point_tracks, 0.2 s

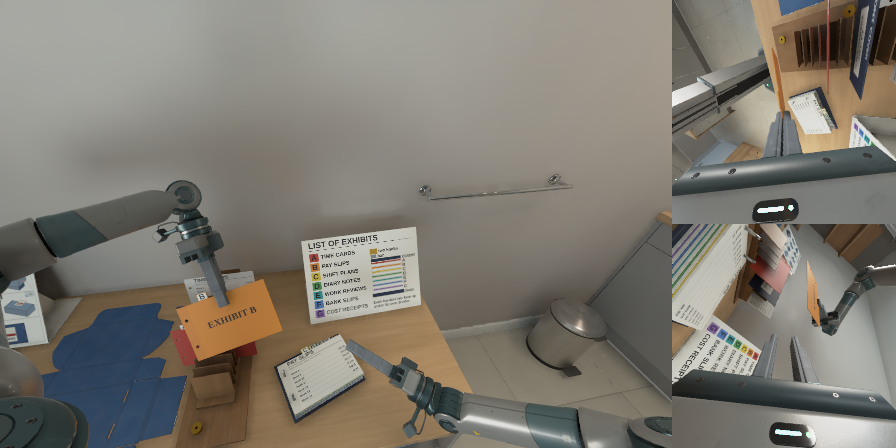R 41 315 687, -86 -40 32, -9 -49 -86, 24. L -270 184 643, 32 94 12, -9 -10 99, 1. Base. Camera 853, 0 -81 -59
0: (394.3, 372.9, 0.648)
1: (351.2, 346.5, 0.706)
2: (350.6, 344.8, 0.667)
10: (203.7, 253.2, 0.629)
11: (224.0, 297.8, 0.653)
12: (221.1, 301.1, 0.633)
base: (0.000, 0.000, 0.000)

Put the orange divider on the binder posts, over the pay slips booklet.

0: (379.6, 364.3, 0.622)
1: (335.7, 335.2, 0.668)
2: (334.4, 336.8, 0.626)
10: (216.6, 249.9, 0.646)
11: (239.1, 294.1, 0.652)
12: (236.2, 296.0, 0.632)
